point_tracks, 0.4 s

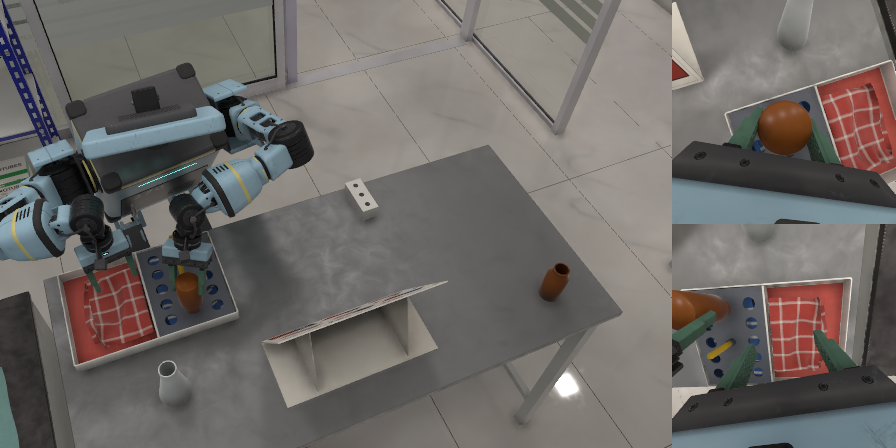R -532 132 1546, 6 72 69, -84 41 -35, 80. L -369 158 1597, -9 90 43, -99 -12 5, 58. Base. Camera 2361, 4 -62 -79
0: (98.9, 242.7, 1.463)
1: (134.2, 268.7, 1.564)
2: (94.3, 286.8, 1.528)
10: (186.4, 243.9, 1.546)
11: (171.4, 284.5, 1.599)
12: (202.2, 288.5, 1.595)
base: (0.000, 0.000, 0.000)

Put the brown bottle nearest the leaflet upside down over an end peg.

0: (98.9, 242.6, 1.464)
1: (134.2, 268.6, 1.564)
2: (94.3, 286.7, 1.529)
10: (187.4, 248.3, 1.560)
11: (174.5, 288.6, 1.613)
12: (201.2, 292.2, 1.610)
